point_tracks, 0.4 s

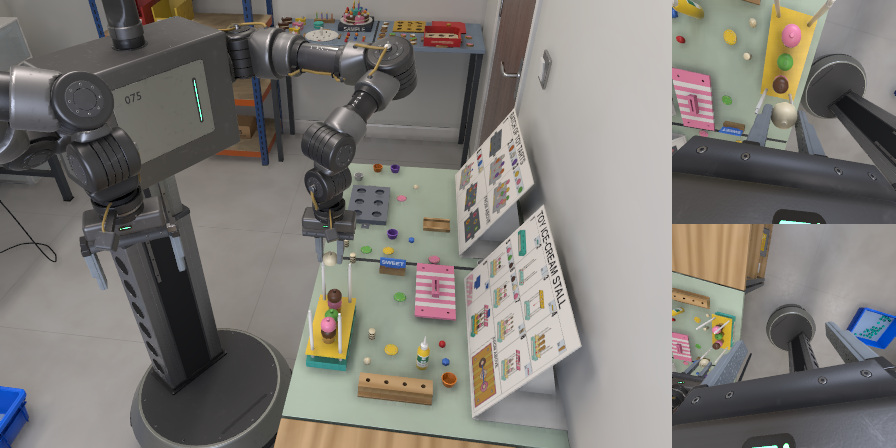R -310 75 853, 2 78 62, -94 22 -26, 110. L -13 74 1204, 1 78 62, -99 -9 13, 33. Base. Camera 1019, -2 -78 -62
0: (121.0, 210.2, 0.778)
1: (182.2, 260.2, 0.869)
2: (98.3, 280.3, 0.836)
10: (328.1, 213.6, 1.129)
11: (317.7, 254.6, 1.207)
12: (340.9, 256.9, 1.200)
base: (0.000, 0.000, 0.000)

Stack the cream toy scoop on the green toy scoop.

0: (120.9, 210.5, 0.778)
1: (182.2, 260.5, 0.869)
2: (98.2, 280.6, 0.836)
10: (328.8, 251.4, 1.129)
11: (320.7, 290.4, 1.206)
12: (339.6, 292.3, 1.200)
